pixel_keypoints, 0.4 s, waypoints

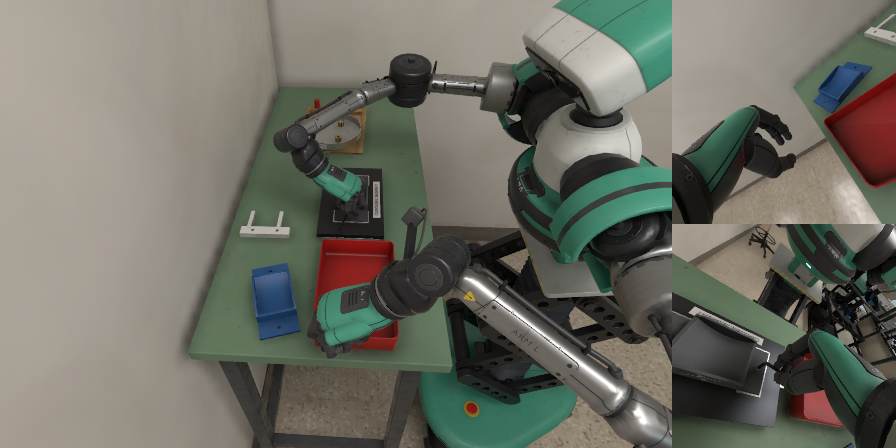R 28 -31 909, 7 71 70, 97 12 -22, 0, tips 16 38 125, 24 54 126, 7 53 125, -10 43 56, -22 41 51. L 13 167 578, 2 71 70, 100 4 -7, 21, tips 15 -29 124, 24 -65 125, 6 -64 125, -10 -40 66, -22 -39 60. Base. Camera 695, -2 -71 -71

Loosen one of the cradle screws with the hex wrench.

R508417500507478500515479500t502517494i498492497m498492496r500500500l500500500 L508594500521667500496666500t500500500i500501500m500500500r500500500l500500500 B500500500
